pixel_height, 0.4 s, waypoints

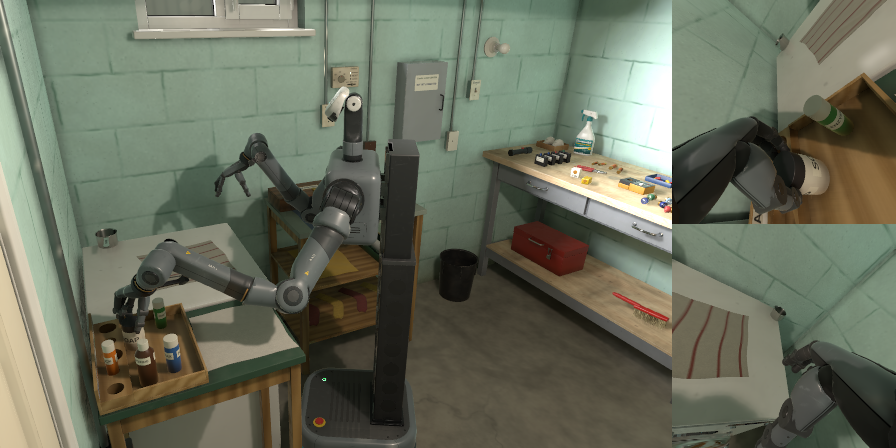R -393 695 1819, 0 100 0, -100 0 6, 96, tips 17 -13 122, 29 106 123, 6 107 125, -18 107 121. L -542 803 1114, -19 96 -21, 75 0 -66, 47, tips 16 -14 124, 26 -77 125, 6 -76 125, -13 -40 66. Base. Camera 886, 1 41 91, 100 -1 0

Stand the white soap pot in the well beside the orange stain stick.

R232192191 L131322082499499501482t504462490i498520496m500517495r500500497 B500500500
